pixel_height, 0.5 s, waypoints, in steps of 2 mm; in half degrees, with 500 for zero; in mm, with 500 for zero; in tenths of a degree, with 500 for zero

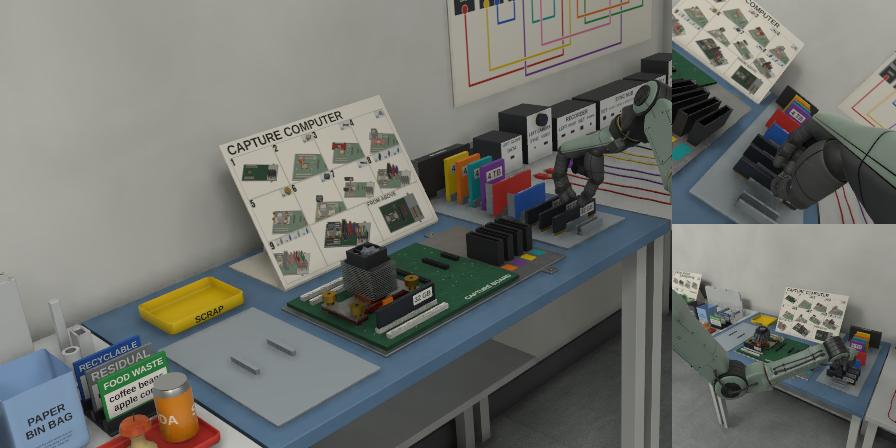R 407 621 1635, -13 98 15, -62 -20 75, 14, tips 19 40 148, 31 72 150, 8 73 150, -13 48 80. Base. Camera 1493, -4 36 93, 99 11 0

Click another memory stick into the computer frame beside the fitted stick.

R574205425500500500501t500500500i500500500m500500500r500500500 B500500500
